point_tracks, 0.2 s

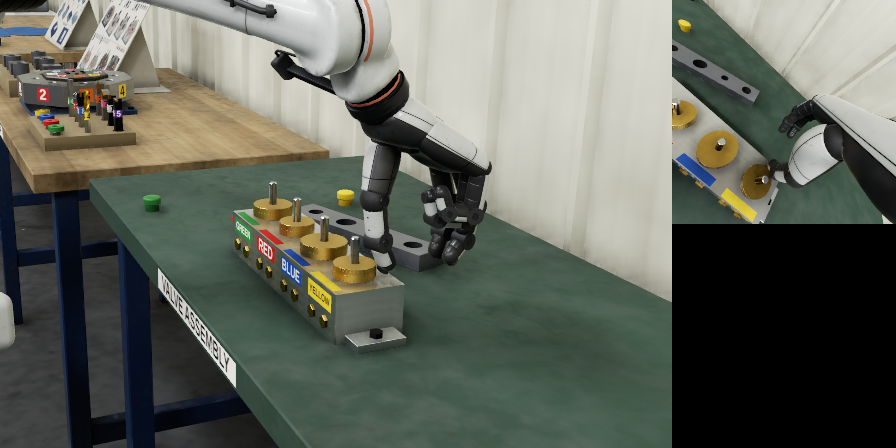R 86 32 1024, -4 95 30, 80 -15 58, 62, tips 25 33 175, 34 116 178, 9 116 178, -14 57 94, -30 56 85. Base. Camera 1275, 3 -95 -31
0: (418.6, 147.5, 0.987)
1: (383.1, 257.5, 1.000)
2: (437.7, 245.5, 1.047)
3: (0.025, 0.033, 0.175)
4: (0.034, 0.116, 0.178)
5: (0.009, 0.116, 0.178)
6: (-0.014, 0.057, 0.094)
7: (-0.030, 0.056, 0.085)
base: (0.000, 0.000, 0.000)

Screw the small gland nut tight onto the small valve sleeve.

0: (388.0, 152.5, 0.971)
1: (348.0, 266.3, 0.978)
2: (414.3, 249.6, 1.038)
3: (0.017, 0.016, 0.177)
4: (0.034, 0.117, 0.178)
5: (0.009, 0.117, 0.178)
6: (-0.014, 0.057, 0.093)
base: (0.000, 0.000, -0.001)
